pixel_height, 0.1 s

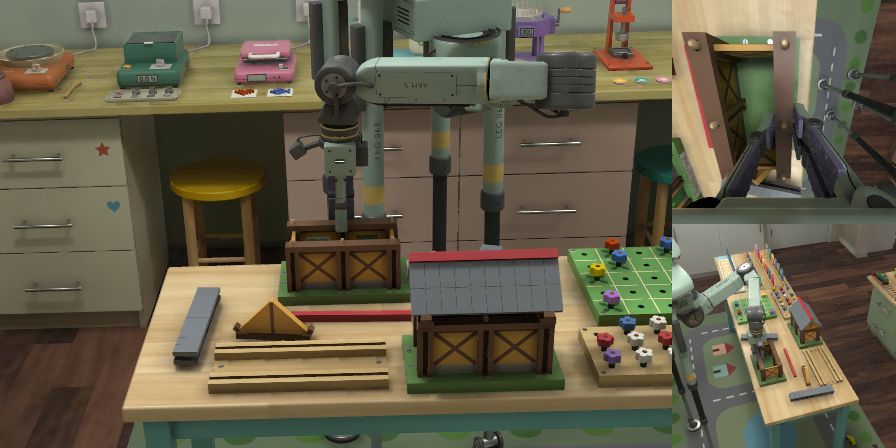R -14 720 1621, -1 100 0, 0 0 100, 22. Base. Camera 831, -1 41 91, 100 3 0

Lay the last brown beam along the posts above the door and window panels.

R341220104500500500487 B500500500
